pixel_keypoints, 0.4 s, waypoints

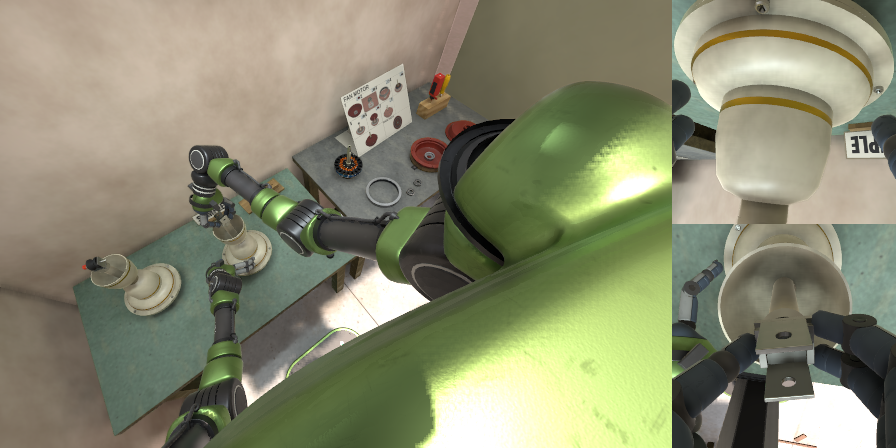R -380 -15 854, 0 48 88, 59 -71 39, 29, tips 0 -22 145, 12 24 146, -12 24 146. L -389 148 996, 7 -19 98, -100 -1 7, 111, tips 0 65 146, 12 -64 147, -12 -64 147. Base. Camera 1064, 0 -48 -87

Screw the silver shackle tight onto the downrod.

R370462503383497506391487499t500512496i500489497m500490497 L384572500383554500417556500t500500500i500500500m500500500 B500500500
